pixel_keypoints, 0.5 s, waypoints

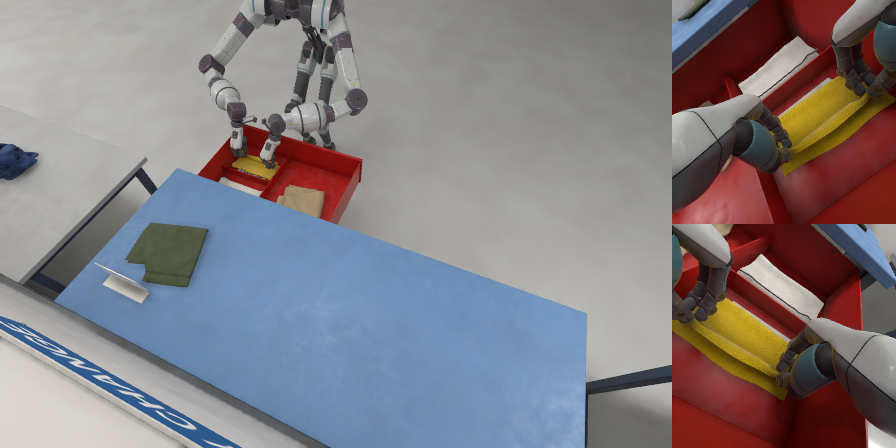R -533 -415 1891, 8 37 92, -36 87 -32, 0, tips 23 51 151, 31 71 154, 6 68 152. L -363 -350 1846, 9 37 93, 52 -81 27, 0, tips 23 -52 151, 31 -70 154, 6 -66 152. Base. Camera 2011, -2 -54 -84

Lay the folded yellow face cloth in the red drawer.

R399378496409390498408395499t501519492i499484494m500495498 L429393495437404498435409499t502480492i499517493m501504498 B500500500
